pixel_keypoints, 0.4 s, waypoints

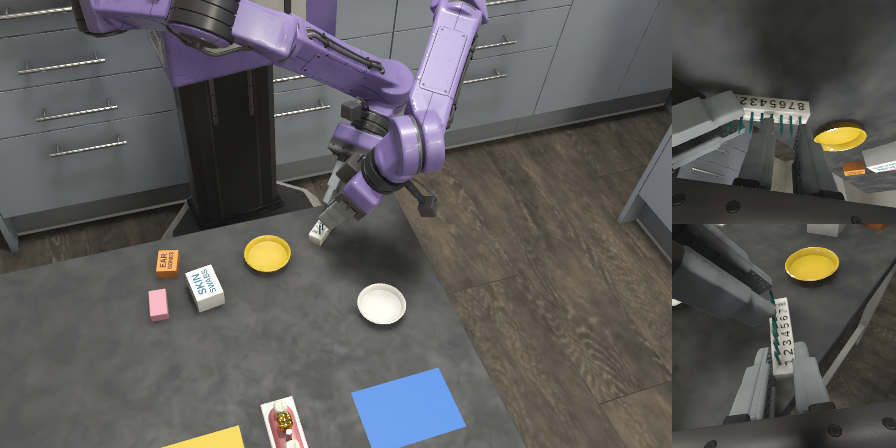R 4 -38 1090, -39 92 -5, -89 -37 25, 21. L -4 -16 1029, -53 43 73, -44 60 -67, 21. Camera 1643, 5 -65 -76

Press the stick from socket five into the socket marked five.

R529367500511470501491459499 L565404460510481457526447470
